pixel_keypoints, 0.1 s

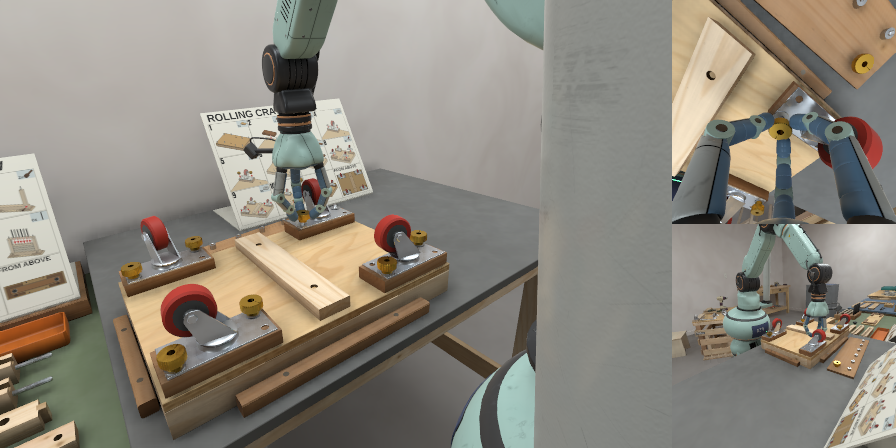R -64 -25 713, 5 92 38, 69 -31 65, 23, tips 0 -21 146, 15 8 146, -18 10 146. Base. Camera 352, -5 -92 -39

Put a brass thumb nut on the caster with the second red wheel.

R458380497459478505470471492t500507497i498499499m507492496 B500500500
